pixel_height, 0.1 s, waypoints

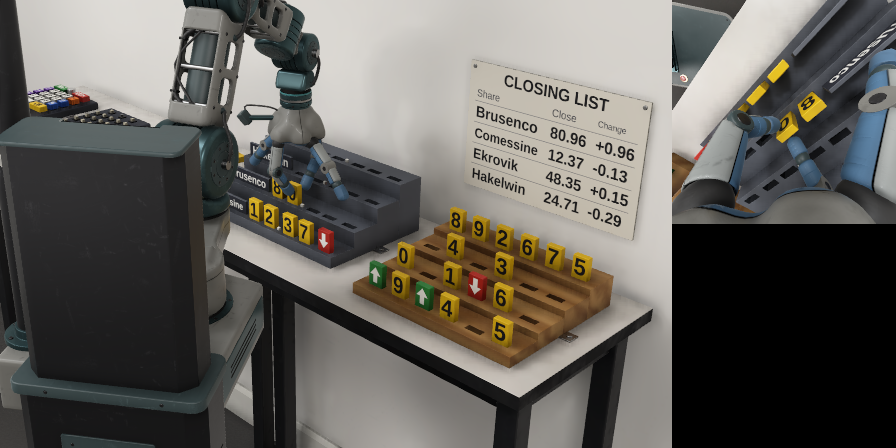R -70 714 1756, 0 100 0, 71 0 70, 21, tips 0 -20 157, 124 0 138, 0 20 158, -124 0 138. Base. Camera 764, 0 41 91, 100 -1 0

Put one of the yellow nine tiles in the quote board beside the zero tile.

R302171083500500500501t500500500i500500500m500501500 B500500500
